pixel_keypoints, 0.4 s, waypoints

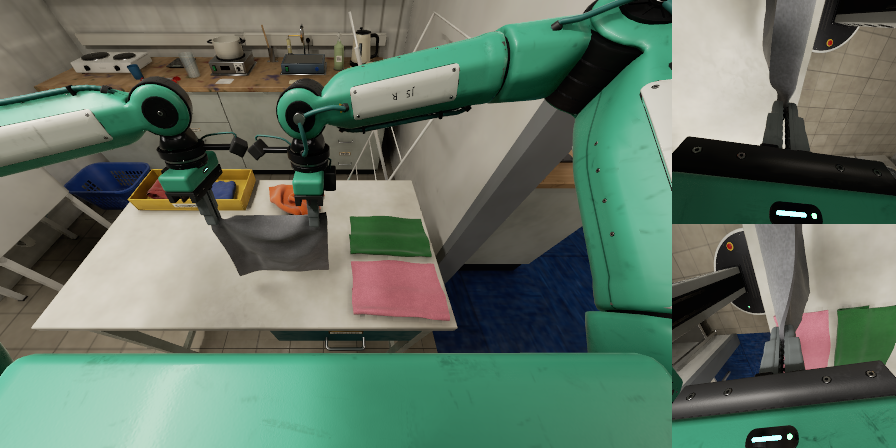R -45 -10 465, 0 76 65, 0 -65 76, 3. L -256 -14 466, 0 77 64, 0 64 -77, 4. Base. Head 0 52. Camera 1517, 0 -62 -79

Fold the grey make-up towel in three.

R474415548478501521479494513 L356413543374500517377492509 B500500500 E500500
